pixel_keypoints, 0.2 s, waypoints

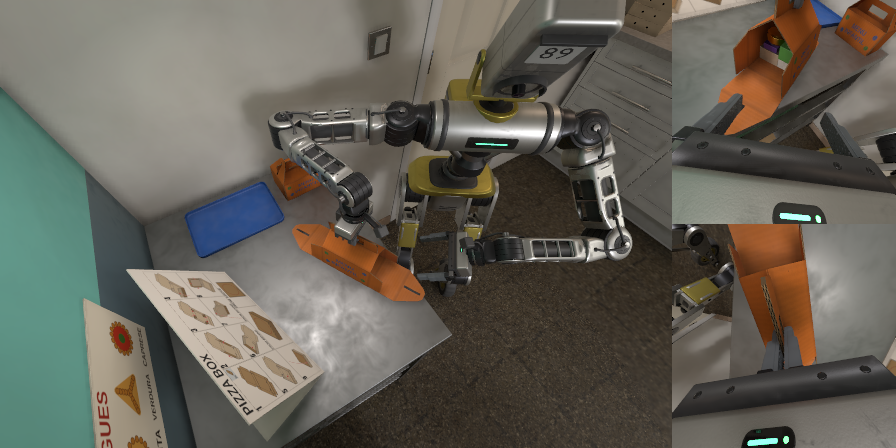R 49 42 826, 4 55 83, -53 72 -45, 4. L 247 93 852, -83 14 54, 21 -82 53, 110. Base. Camera 1696, -4 -56 -83

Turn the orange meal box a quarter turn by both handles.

R517484505518515508516530500 L631544503588520503585580504 B500500500
